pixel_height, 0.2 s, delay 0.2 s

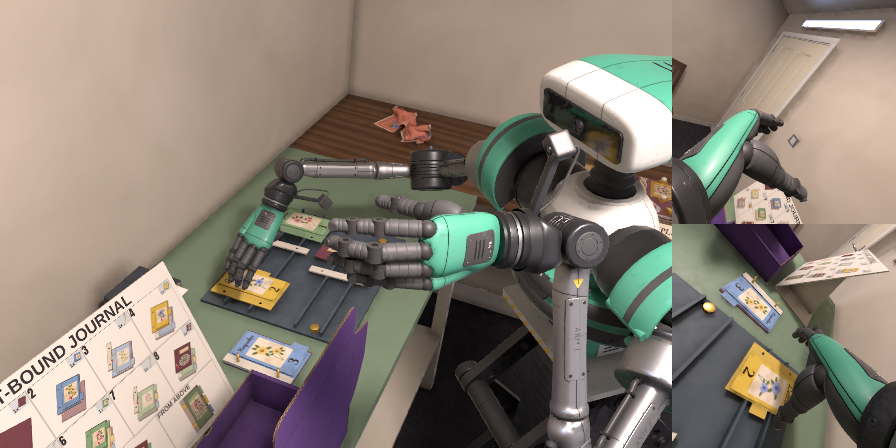R -112 891 1139, -13 99 10, -39 4 -92, 96, tips -2 -10 121, 21 130 107, 4 130 108, -12 131 105, -30 123 86. L 51 369 564, -89 11 44, 45 22 86, 96, tips 15 12 123, 21 -106 124, 4 -106 125, -13 -107 122, -28 -104 102. Base. Camera 979, 3 56 83, 100 -6 0

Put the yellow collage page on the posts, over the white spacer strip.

R260264074501499480500t500500500i500499501m500499501r500500500l500501499 L363216610 B500500500
